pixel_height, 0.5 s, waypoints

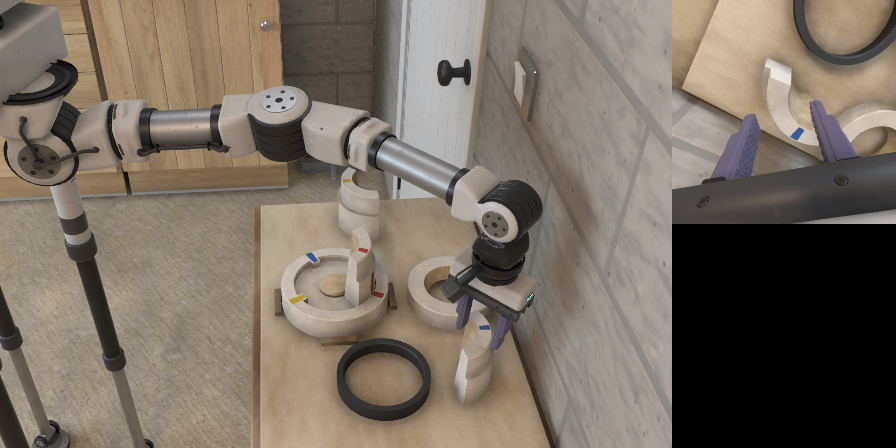R 207 825 790, -5 100 4, -78 -6 62, 48. Base. Camera 971, 0 62 78, 100 0 0

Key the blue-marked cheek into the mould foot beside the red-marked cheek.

R478350099500500499500
